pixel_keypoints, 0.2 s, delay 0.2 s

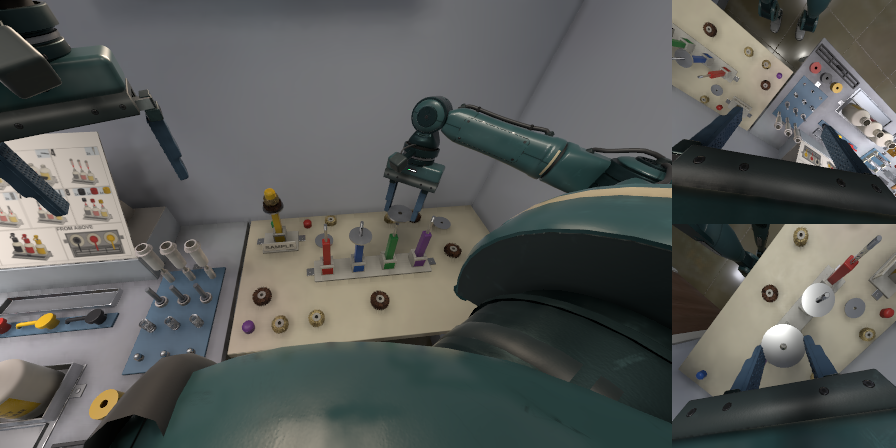R 152 -32 573, -13 82 56, -87 -37 34, 53. L -242 -46 279, 0 68 73, -85 38 -35, 110. Base. Head -31 47. Camera 621, 0 -68 -73

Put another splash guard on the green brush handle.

R579412517575491519551477511 L188254500 B500500500
